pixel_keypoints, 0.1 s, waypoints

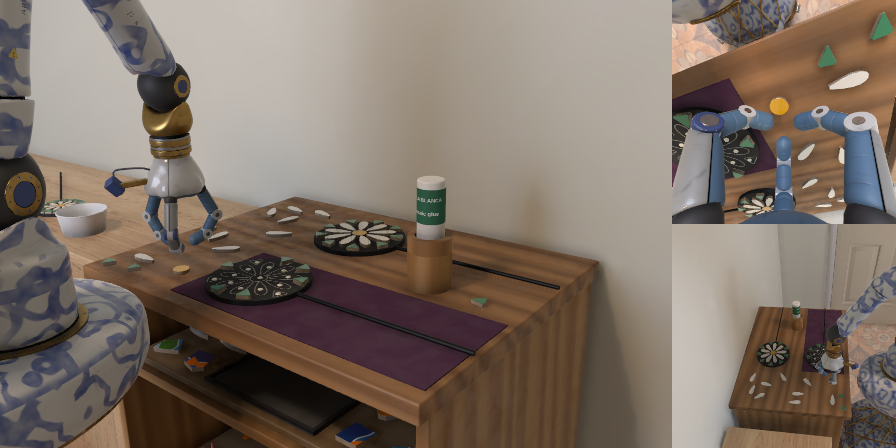R -241 36 1050, 3 94 34, -2 -34 94, 25, tips 0 -21 133, 18 10 132, -18 10 133. Base. Camera 391, -3 -95 -31

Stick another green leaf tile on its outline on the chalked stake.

R300420520308537515310521518t500501499i500500500m500500499 B500500500
